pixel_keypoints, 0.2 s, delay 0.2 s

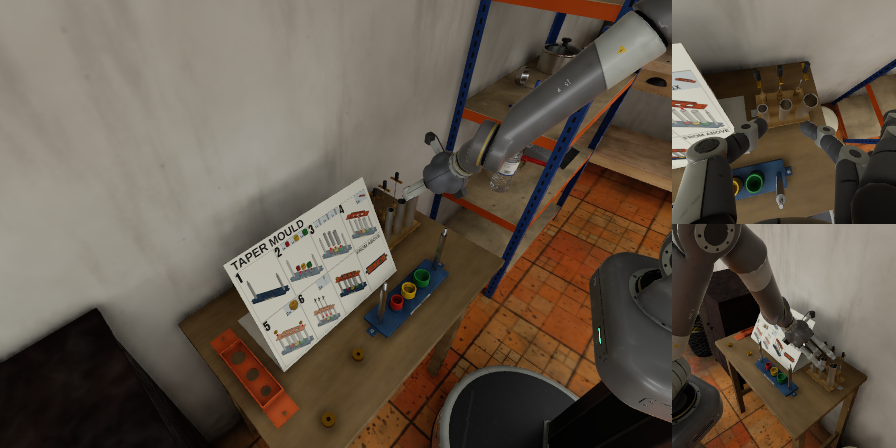R 222 -91 943, -29 21 93, 85 -39 35, 44, tips 0 -35 176, 30 125 157, 0 33 178, -30 125 157. Base. Camera 822, -1 -72 -69

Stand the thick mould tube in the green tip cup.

R613400587576437556585422566t500500500i500500500m500500500 B500500500
